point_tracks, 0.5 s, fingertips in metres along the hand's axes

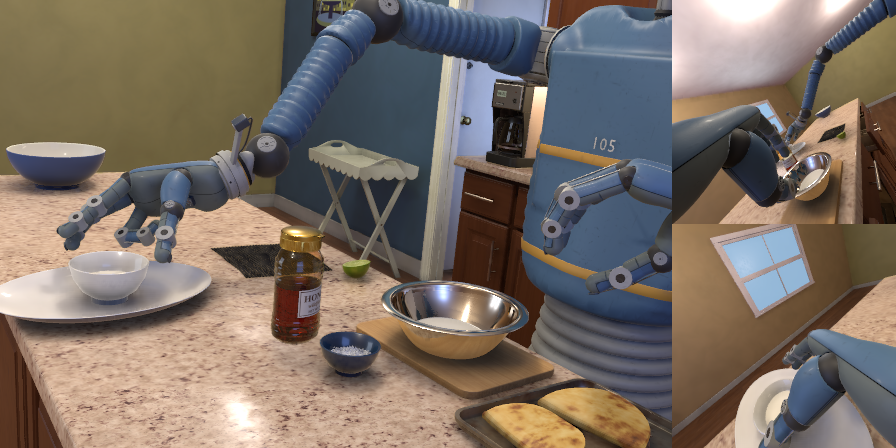R -357 29 1195, -34 70 -62, -93 -16 33, 154, tips 27 -17 197, 42 164 200, 11 166 200, -19 65 106. L 330 46 981, -63 63 46, 64 75 -17, 48, tips 27 -38 198, 37 -112 200, 7 -112 199, -22 -113 193. Camera 1352, 7 -97 -24
0: (153.0, 190.9, 1.270)
1: (161.6, 249.7, 1.166)
2: (73.4, 231.9, 1.224)
3 thumb: (0.027, -0.017, 0.197)
4 index: (0.042, 0.164, 0.200)
5 middle: (0.011, 0.166, 0.200)
6 ring: (-0.019, 0.065, 0.106)
10: (655.1, 199.2, 0.926)
11: (598.9, 276.5, 0.975)
12: (563.6, 237.6, 0.987)
13 thumb: (0.027, -0.038, 0.198)
14 index: (0.037, -0.112, 0.200)
15 middle: (0.007, -0.112, 0.199)
16 ring: (-0.022, -0.113, 0.193)

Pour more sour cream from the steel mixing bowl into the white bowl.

0: (170.1, 144.9, 1.300)
1: (180.8, 198.2, 1.197)
2: (93.4, 183.8, 1.254)
4 index: (0.042, 0.166, 0.199)
6 ring: (-0.019, 0.065, 0.107)
10: (654.8, 198.6, 0.927)
11: (598.6, 275.8, 0.976)
12: (563.3, 237.0, 0.987)
15 middle: (0.006, -0.112, 0.199)
16 ring: (-0.022, -0.114, 0.193)
